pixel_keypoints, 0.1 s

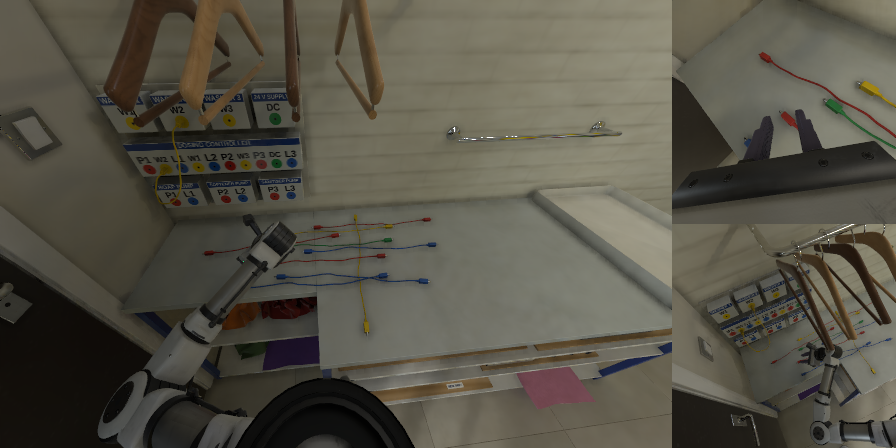R -272 100 694, -62 29 73, 49 -58 65, 32. Base. Camera 609, 0 -74 -67

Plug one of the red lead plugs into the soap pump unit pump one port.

R427536505406557505419540505 B500500500
